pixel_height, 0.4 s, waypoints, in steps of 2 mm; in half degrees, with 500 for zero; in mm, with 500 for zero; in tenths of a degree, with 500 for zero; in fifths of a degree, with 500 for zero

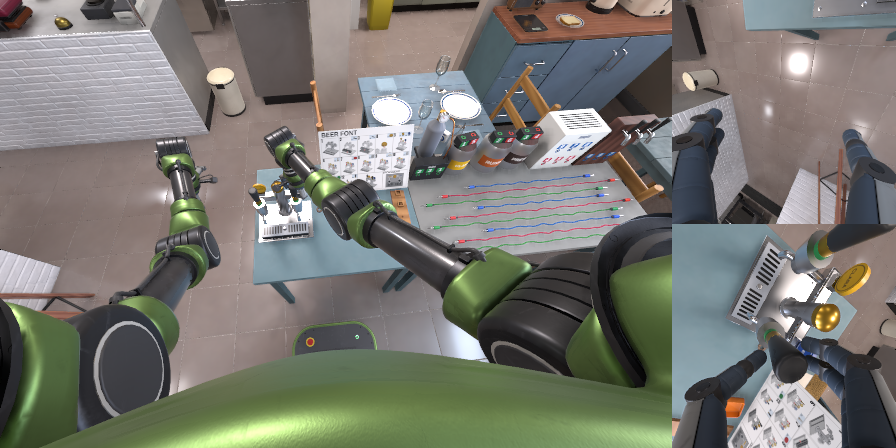R -157 772 534, -20 96 21, -67 -29 69, 37, tips 0 -28 145, 12 27 147, -12 27 147. L -504 772 541, -21 88 43, 5 45 -89, 126, tips 0 75 145, 12 -74 147, -12 -74 147. Base. Head -6 63. Camera 1816, 0 89 45, 100 0 0

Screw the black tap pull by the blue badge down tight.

R293188522501378498501t500500500i500500500m500500500 L200187522500500500500 B500500500 E499500
